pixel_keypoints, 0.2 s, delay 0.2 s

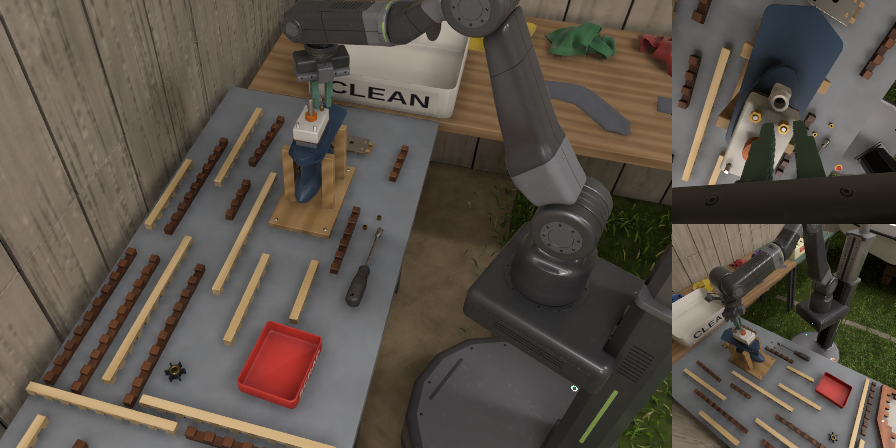R -31 -267 1377, 0 67 74, 97 -18 17, 16. Base. Camera 1115, 0 -67 -74

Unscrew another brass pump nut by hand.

R484249505480322506489320504
